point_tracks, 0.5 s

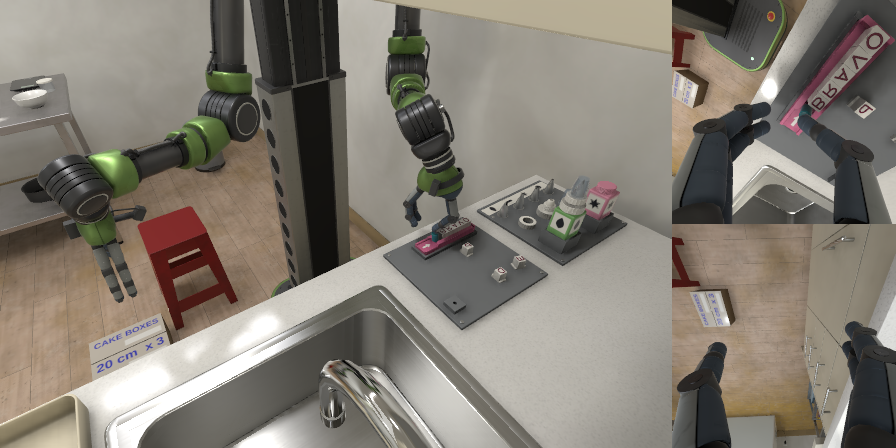R -436 93 755, 0 82 57, 58 47 -67, 126, tips 0 -75 146, 12 74 147, -12 74 147. L 201 -4 842, -8 74 67, 86 40 -33, 29, tips 0 24 146, 12 -23 146, -12 -22 146. Base. Camera 589, -4 -78 -62
0: (94.1, 219.9, 0.686)
1: (109.8, 250.5, 0.804)
2: (123.6, 290.9, 0.706)
3: (0.000, -0.075, 0.146)
4: (0.012, 0.074, 0.147)
5: (-0.012, 0.074, 0.147)
10: (439.8, 177.2, 0.761)
11: (435.8, 225.8, 0.834)
12: (415.1, 217.0, 0.850)
13: (0.000, 0.024, 0.146)
14: (0.012, -0.023, 0.146)
15: (-0.012, -0.022, 0.146)
base: (0.000, 0.000, 0.000)

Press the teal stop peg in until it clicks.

0: (94.2, 220.0, 0.686)
1: (109.9, 250.6, 0.804)
2: (123.7, 291.0, 0.706)
10: (441.7, 182.2, 0.768)
11: (437.5, 229.9, 0.840)
12: (416.9, 221.1, 0.857)
13: (0.000, 0.025, 0.146)
